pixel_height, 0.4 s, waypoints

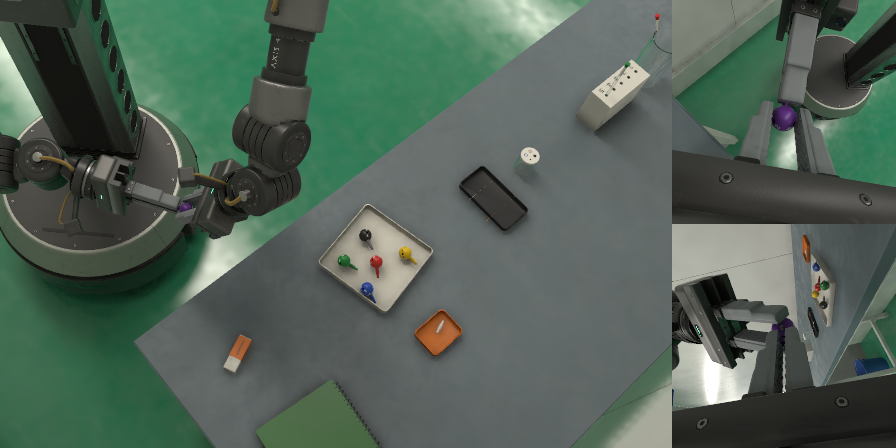R -190 1104 527, 96 11 -25, -11 99 1, 5. L -163 1100 518, -62 77 16, 27 1 96, 22. Camera 1246, 6 91 41, 100 -7 0

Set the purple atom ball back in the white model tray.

R168202142500500500495 L185207146500500501478
